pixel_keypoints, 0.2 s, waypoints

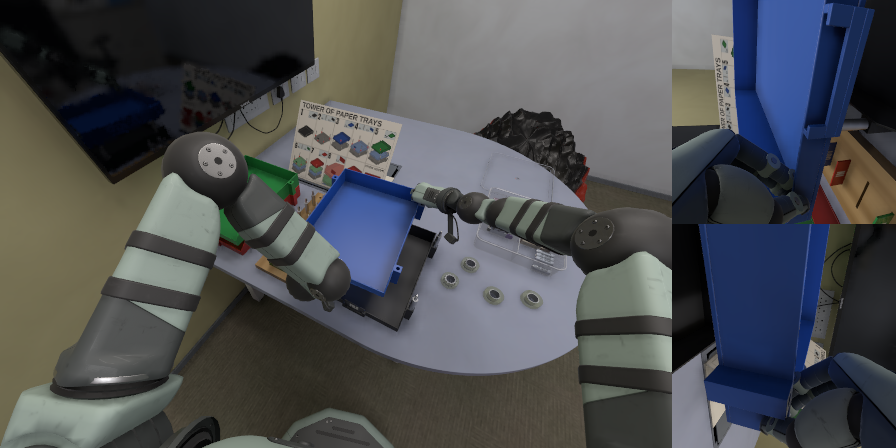R 250 -75 758, 22 -7 97, -90 -41 17, 0, tips 13 35 104, 20 44 105, 6 45 106, -9 36 47. L -88 83 655, -49 27 83, -43 75 -50, 0, tips 13 -33 104, 20 -41 105, 5 -42 105, -8 -36 47. Base. Camera 708, -1 -66 -75

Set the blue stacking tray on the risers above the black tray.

R587458501586463501579459501t507533479i495484491m497480487r500500500 L485533502461552502465543502t506465478i494518490m498517489r500500500 B482473474
